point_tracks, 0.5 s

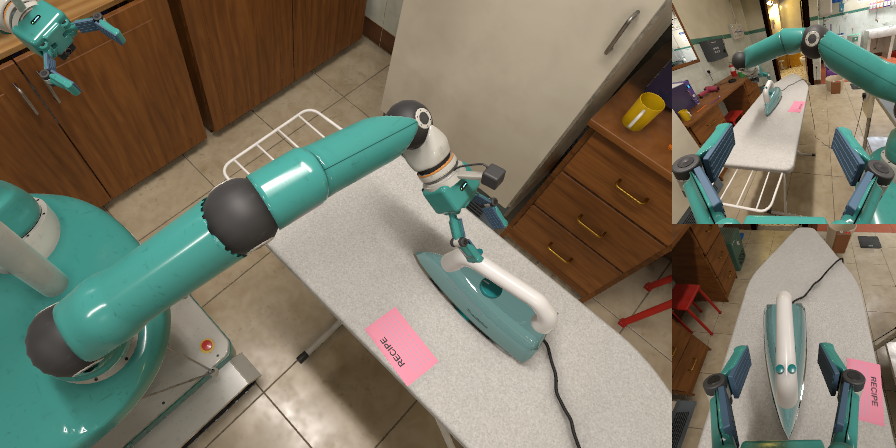R 246 25 756, 60 74 30, -62 67 -41, 70. L -369 -249 718, 84 52 -14, -54 81 -22, 96. Camera 1740, 6 -47 -88
0: (446.8, 182.1, 0.720)
1: (498.6, 220.2, 0.774)
2: (471.6, 257.6, 0.737)
10: (40.1, 27.2, 0.735)
11: (73.3, 90.6, 0.705)
12: (122.1, 35.9, 0.731)

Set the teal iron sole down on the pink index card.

0: (451.0, 203.6, 0.749)
1: (497.8, 242.9, 0.799)
2: (477.9, 271.2, 0.771)
10: (40.1, 27.2, 0.735)
11: (73.3, 90.7, 0.705)
12: (122.0, 35.9, 0.731)
